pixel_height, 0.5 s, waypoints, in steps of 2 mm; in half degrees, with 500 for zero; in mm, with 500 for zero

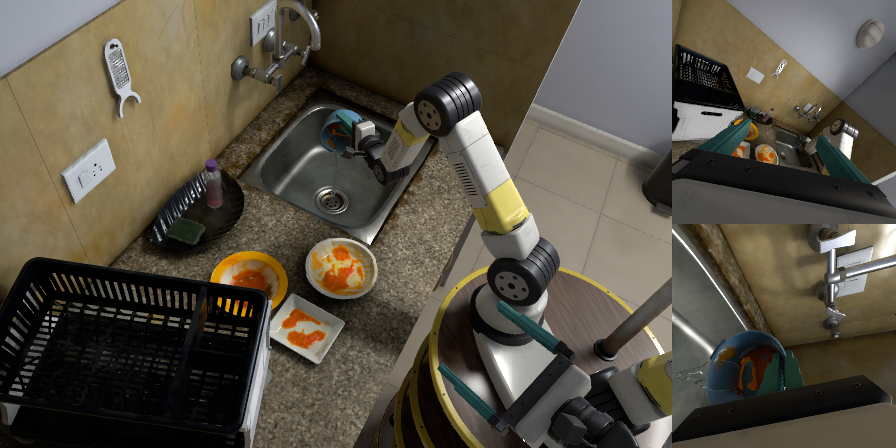R 123 1089 1222, -47 18 87, -10 -98 15, 6. L 268 705 350, -58 24 78, 67 -41 62, 110. Camera 2072, 8 79 61, 100 -10 0

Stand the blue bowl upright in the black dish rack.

R349123500539500496494 L476341683500500500500
